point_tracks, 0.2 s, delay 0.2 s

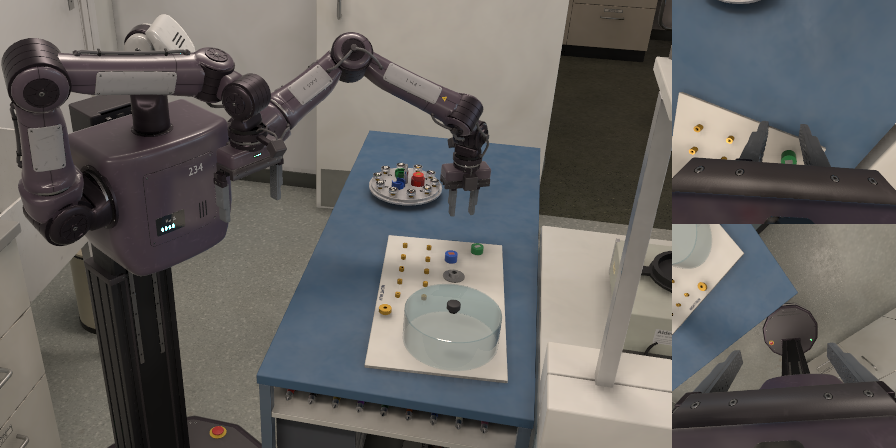R -156 -38 1500, -2 86 51, -71 35 -62, 110. L 310 -35 2013, -2 86 52, 99 -7 15, 39. Base. Camera 1952, 1 -86 -51
0: (247.3, 142.9, 1.438)
1: (276.4, 190.8, 1.540)
2: (221.9, 214.5, 1.460)
10: (465.5, 165.3, 1.951)
11: (472.3, 208.0, 2.018)
12: (449.2, 209.7, 2.009)
base: (0.000, 0.000, 0.000)

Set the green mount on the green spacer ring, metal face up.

0: (247.4, 143.1, 1.438)
1: (276.4, 190.9, 1.539)
2: (221.9, 214.8, 1.459)
10: (481.4, 188.2, 1.899)
11: (488.6, 232.5, 1.960)
12: (463.9, 232.1, 1.960)
